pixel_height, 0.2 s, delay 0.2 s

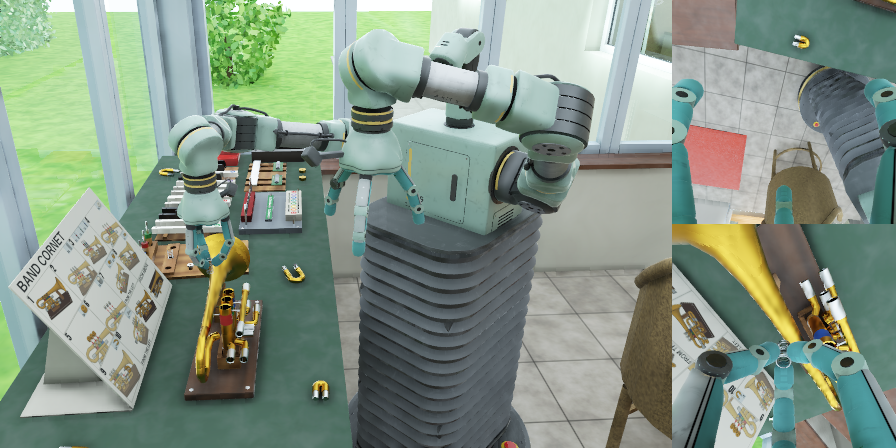R -246 541 985, 0 100 1, 55 0 -83, 9, tips 0 -13 146, 11 6 146, -10 6 146. L 52 374 799, 0 100 0, -73 0 69, 142, tips 0 82 147, 71 -41 147, -71 -41 147. Base. Camera 735, 0 43 90, 100 0 0

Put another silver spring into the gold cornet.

R224279190500500500491t500508496i490494494m510494494 L369222361 B500500500
